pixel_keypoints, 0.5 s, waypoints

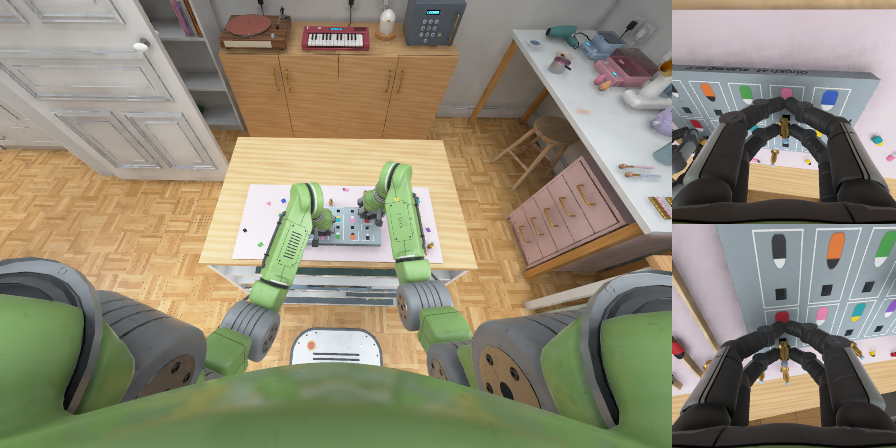R 115 -41 848, -15 30 94, -99 -10 -13, 0, tips 18 -5 146, 18 8 146, -18 12 147, -18 -12 147. L -45 16 817, 11 30 95, -99 1 11, 0, tips 18 7 146, 18 -6 146, -18 -11 147, -18 13 147. Base. Camera 781, 0 -48 -88

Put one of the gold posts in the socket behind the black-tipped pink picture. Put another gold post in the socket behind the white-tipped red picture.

R541461501t500503499i500497499m500493497r500507497 L479488500t500497499i500503498m500507497r500493498 B500500500
